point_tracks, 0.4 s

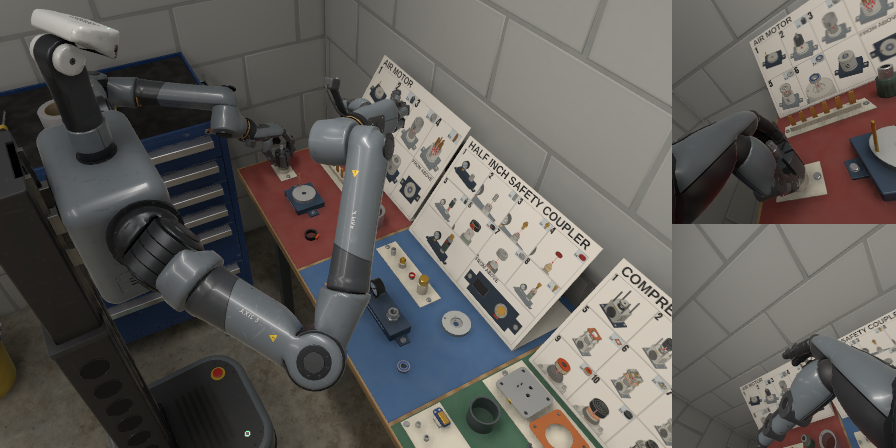R 65 -241 1044, -18 -44 88, 98 -9 16, 96, tips 17 -13 122, 29 106 123, 6 107 125, -18 107 121. L -159 -202 1571, 27 66 70, -70 63 -33, 36, tips 16 -20 124, 26 -73 124, 6 -73 124, -13 -41 59. Base. Camera 1861, 0 -70 -71
0: (383.7, 116.4, 0.939)
1: (339.0, 102.0, 1.035)
2: (396.3, 99.0, 1.053)
3: (0.017, -0.013, 0.122)
4: (0.029, 0.106, 0.123)
5: (0.006, 0.107, 0.125)
6: (-0.018, 0.107, 0.121)
10: (266.8, 122.8, 1.487)
11: (274.3, 160.6, 1.562)
12: (288.3, 149.5, 1.580)
13: (0.016, -0.020, 0.124)
14: (0.026, -0.073, 0.124)
15: (0.006, -0.073, 0.124)
16: (-0.013, -0.041, 0.059)
base: (0.000, 0.000, 0.000)

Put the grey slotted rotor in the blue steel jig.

0: (383.6, 116.7, 0.937)
1: (338.8, 102.2, 1.034)
2: (396.2, 99.2, 1.052)
10: (271.5, 113.3, 1.412)
11: (281.0, 152.1, 1.488)
12: (292.3, 143.9, 1.501)
13: (0.020, -0.054, 0.112)
14: (0.024, -0.055, 0.120)
15: (0.006, -0.055, 0.118)
16: (-0.013, -0.042, 0.056)
